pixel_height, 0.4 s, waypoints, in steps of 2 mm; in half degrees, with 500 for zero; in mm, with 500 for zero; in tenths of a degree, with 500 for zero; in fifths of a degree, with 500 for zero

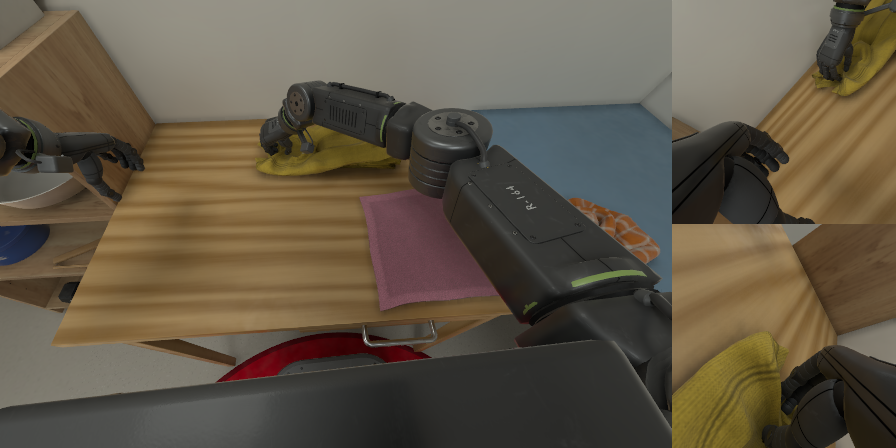R -146 470 523, 0 95 32, -100 0 1, 17, tips 11 21 104, 18 50 106, 4 51 105, -10 51 102, -24 52 92. L -359 335 304, 1 100 0, -10 0 -99, 55, tips 13 -6 104, 18 -73 105, 3 -74 105, -10 -74 102, -23 -75 92. Base. Head -6 57. Camera 1265, 0 84 54, 100 0 0

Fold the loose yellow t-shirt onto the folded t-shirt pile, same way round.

R281152397500501500485t501507500i500491500m500492500r500492500l501490500 L125179465500499500501t500500500i501499500m500500500r500500500l500500500 B501500500 E500499
